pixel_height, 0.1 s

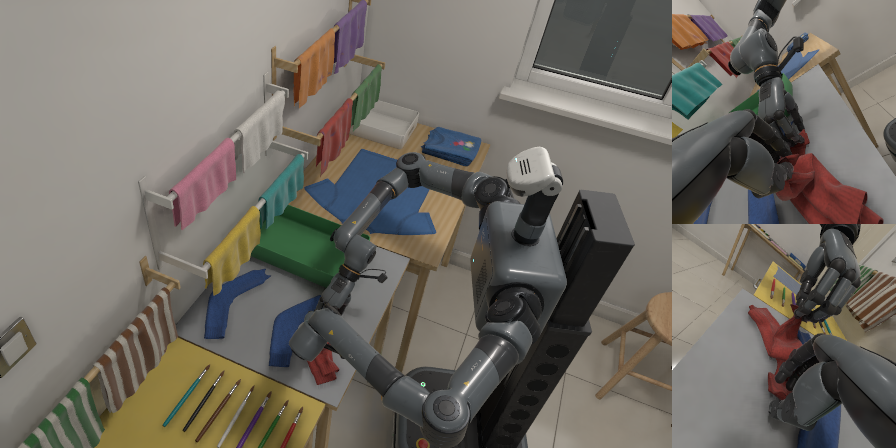R 81 1326 1001, -8 99 -10, -63 -13 -77, 22, tips 17 28 124, 25 66 125, 6 66 124, -14 67 121. L 42 1261 885, 2 99 17, -14 17 -97, 0, tips 18 -45 120, 25 -61 125, 6 -60 125, -13 -53 121. Base. Camera 1346, 5 68 73, 100 -7 0

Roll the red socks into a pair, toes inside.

R334317018498499501489t501511497i499492498m500497500r501493500 L320337084t503479489i498519492m500511495r500499500 B500500500
